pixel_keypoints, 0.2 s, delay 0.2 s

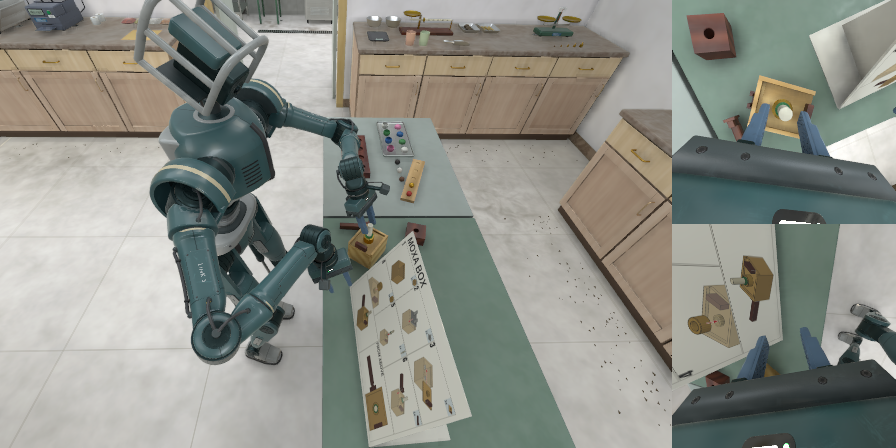R 11 174 906, 29 67 69, -93 36 4, 44. L 105 5 1016, 29 78 55, -55 61 -57, 40. Base. Camera 894, 2 -67 -74

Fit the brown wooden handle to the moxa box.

R490552500 L513426520520481515525467515 B500500500
